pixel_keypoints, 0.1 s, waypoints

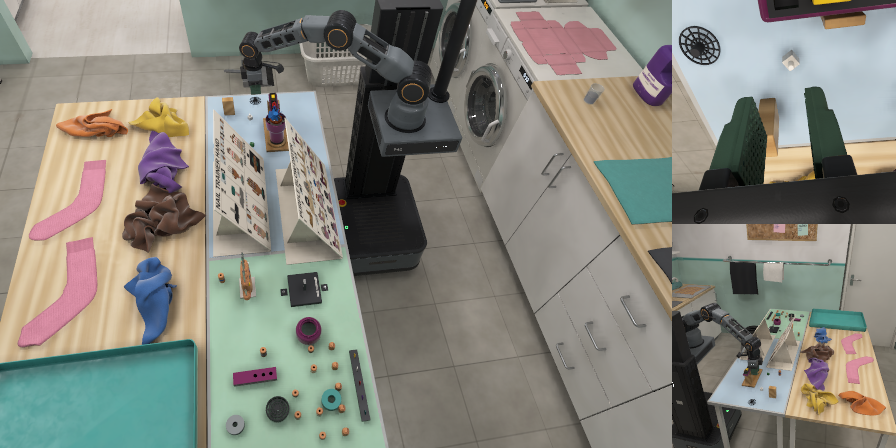R -316 -531 1776, -7 56 83, 23 82 -53, 30. Base. Camera 1347, 7 -56 -83

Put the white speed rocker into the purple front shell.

R414268513418300513416311512 B499500500
